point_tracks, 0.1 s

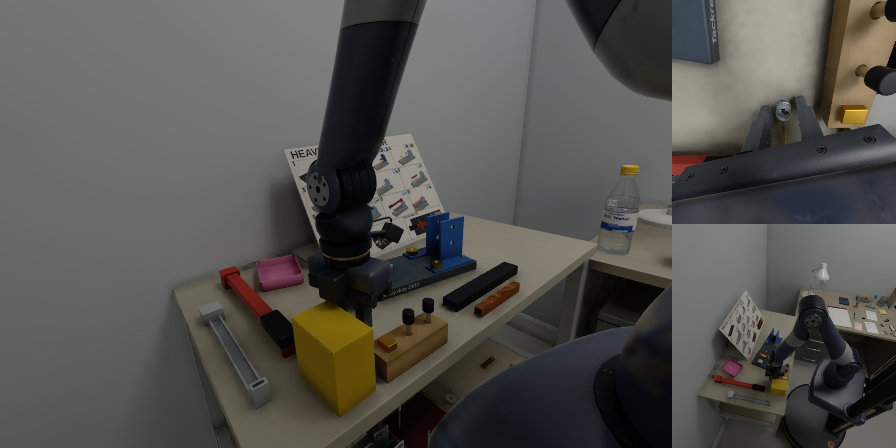R 24 161 461, 8 95 31, 77 14 -62, 31. Camera 318, -8 -95 -31
0: (345.7, 257.7, 0.423)
1: (337.9, 326.0, 0.477)
2: (365.5, 338.4, 0.445)

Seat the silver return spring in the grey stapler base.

0: (345.2, 258.2, 0.424)
1: (338.5, 326.8, 0.476)
2: (363.9, 338.2, 0.447)
